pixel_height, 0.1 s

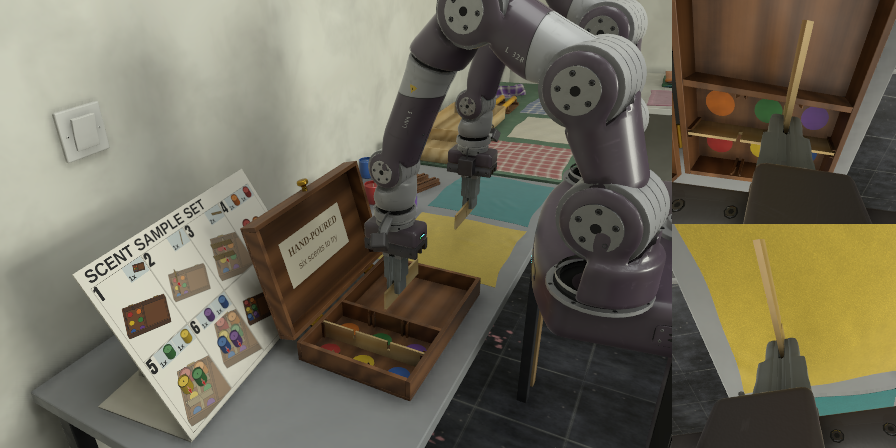R 266 526 1124, -1 100 0, -86 -1 52, 3. L 74 537 825, 1 100 1, 85 0 -53, 3. Base. Camera 650, -3 45 89, 100 6 0

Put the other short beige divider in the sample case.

R469201124500500500497 L371292110499499501497 B500500500
